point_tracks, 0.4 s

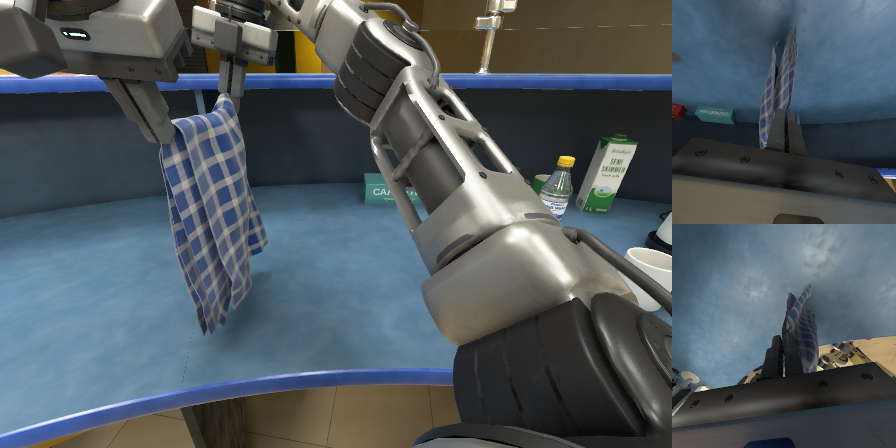R -173 -194 493, -26 85 45, 96 25 9, 5. L -184 -99 313, -6 50 86, -100 -9 -1, 2. Camera 408, 0 -89 -46
0: (237.2, 18.9, 0.439)
1: (221.2, 101.9, 0.492)
2: (236.2, 106.2, 0.494)
10: (78.7, -6.2, 0.210)
11: (146.3, 126.7, 0.313)
12: (167.7, 128.7, 0.313)

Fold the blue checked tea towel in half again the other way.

0: (236.8, 17.1, 0.438)
1: (220.4, 100.3, 0.491)
2: (236.4, 104.8, 0.494)
10: (79.2, -10.6, 0.209)
11: (147.5, 124.2, 0.312)
12: (167.1, 126.0, 0.313)
